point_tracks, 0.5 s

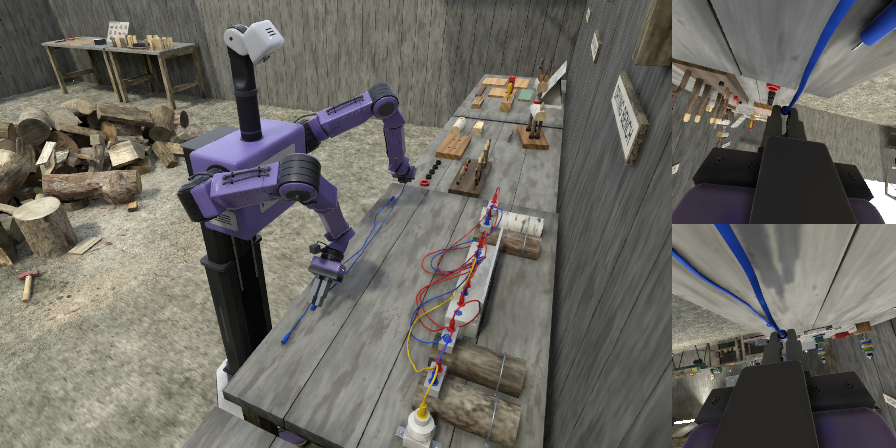R -57 221 1181, -33 92 -22, 88 21 -43, 11. L 321 -205 1837, 34 18 92, -92 -14 37, 11. Base. Camera 883, -2 -85 -53
0: (328.9, 260.8, 1.207)
1: (310.6, 298.6, 1.187)
2: (319.9, 301.8, 1.174)
10: (401.7, 169.1, 1.726)
11: (403.6, 176.8, 1.842)
12: (410.4, 177.5, 1.831)
base: (0.000, 0.000, 0.000)

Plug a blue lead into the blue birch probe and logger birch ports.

0: (334.7, 236.7, 1.133)
1: (321.6, 278.1, 1.139)
2: (326.8, 280.0, 1.126)
10: (407.8, 144.0, 1.669)
11: (409.1, 159.1, 1.779)
12: (413.7, 158.0, 1.774)
